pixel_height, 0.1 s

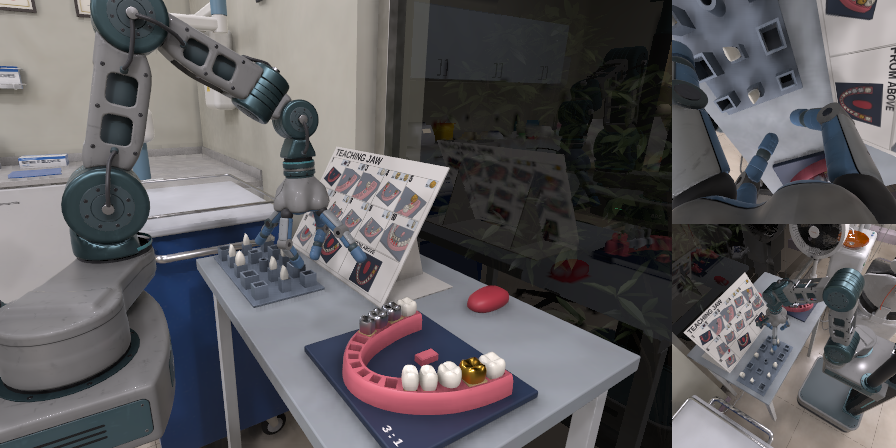R -58 295 738, 6 100 -4, 82 -8 -56, 160, tips 0 -126 136, 24 0 158, 0 125 137, -25 0 158. Base. Camera 383, 0 30 96, 100 0 0

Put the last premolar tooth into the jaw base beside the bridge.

R296247087500508500500i500500500m500501499r500500500 B500500500
